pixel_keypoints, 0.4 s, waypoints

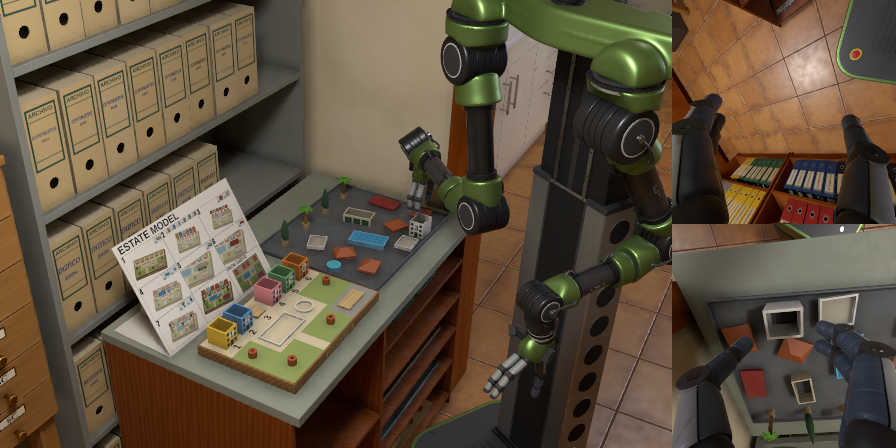R 254 -60 2428, -1 86 52, -51 44 -74, 68, tips 0 -43 145, 12 42 146, -12 42 146. L 398 372 1831, -38 88 28, 79 14 60, 126, tips 0 75 145, 12 -74 147, -12 -74 147. Base. Camera 2095, 0 -85 -52

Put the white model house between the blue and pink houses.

R586440512590482513576504511t500500500i500501500m500501500 L700679500 B500500500
